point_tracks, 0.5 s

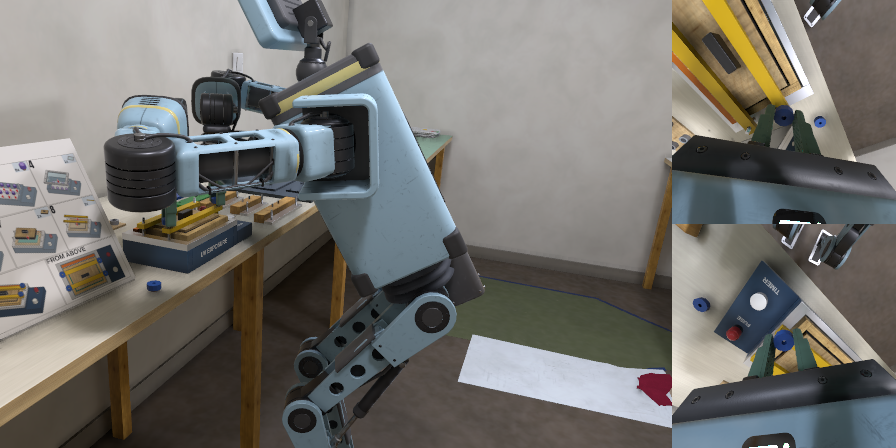R -281 -61 1297, -6 95 30, 59 27 -76, 26. L -343 -12 1122, -7 95 29, 48 29 -83, 26. Base. Camera 1250, 6 -95 -29
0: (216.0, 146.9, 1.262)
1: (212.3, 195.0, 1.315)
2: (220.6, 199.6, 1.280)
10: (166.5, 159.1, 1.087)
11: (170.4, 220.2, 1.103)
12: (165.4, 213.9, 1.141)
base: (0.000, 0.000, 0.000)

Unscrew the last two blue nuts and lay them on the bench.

0: (215.9, 146.2, 1.261)
1: (208.3, 196.0, 1.297)
2: (224.2, 197.1, 1.296)
10: (166.5, 158.0, 1.085)
11: (176.6, 216.9, 1.118)
12: (159.1, 214.8, 1.124)
